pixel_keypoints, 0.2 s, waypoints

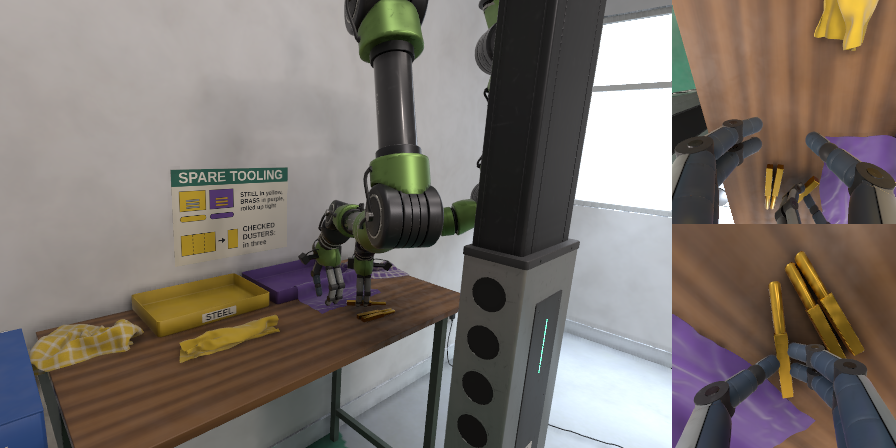R 77 231 1212, -4 98 21, 4 21 -98, 7, tips 0 -13 144, 12 12 146, -12 12 146. L -28 190 1065, -4 98 21, -55 -19 81, 44, tips 0 31 145, 12 -30 146, -12 -30 146. Base. Camera 1344, 4 -98 -21

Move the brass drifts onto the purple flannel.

R528544505526599501527602508t500522489i500481491m500481491 L501544511492601514507614509t500500500i500500500m500500500 B500500500
